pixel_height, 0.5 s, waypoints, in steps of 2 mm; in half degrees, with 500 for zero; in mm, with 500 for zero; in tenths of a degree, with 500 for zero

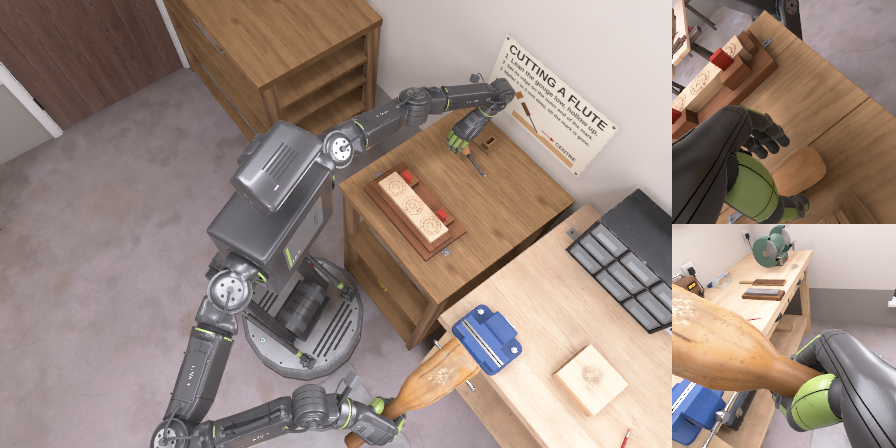R 110 1106 81, 56 70 44, 62 1 -79, 0, tips 15 44 121, 21 50 125, 5 42 120, -11 44 118, -27 50 108. L 389 1384 945, 7 100 4, 86 -8 50, 56, tips 15 -11 124, 21 -82 125, 4 -82 125, -12 -83 122, -27 -85 109. Base. Camera 2278, -2 91 42, 100 2 0

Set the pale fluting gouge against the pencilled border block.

R398404587501500499500t505532481i496465476m500495496r500500500l500501500 L458142437500500500501t500500500i500500500m500500500r500500500l500499500 B500500500
